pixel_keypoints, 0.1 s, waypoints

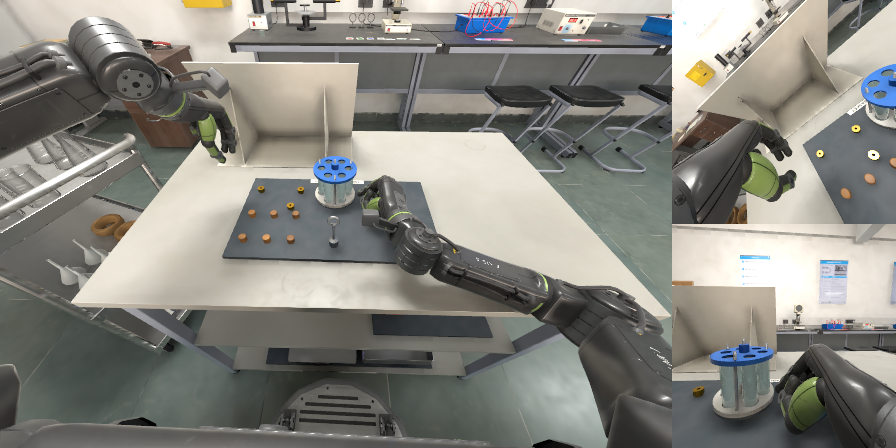R 64 -73 575, -52 -8 85, 35 -93 12, 0, tips 21 44 81, 17 47 124, 6 43 74, -10 41 66, -22 39 60. L -236 -150 496, 0 63 78, -7 78 -62, 20, tips 15 -31 123, 24 -65 124, 6 -67 124, -10 -41 65, -22 -39 58. Base. Head 2 48. Camera 1274, 0 -67 -74

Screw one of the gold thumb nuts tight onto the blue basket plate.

R561451499524462499527447501t500500500i500501501m500500500r500499501l500500501 L370302517390401511397382518t500499501i499499501m500500500r500500500l500501501 B500500500 E497499
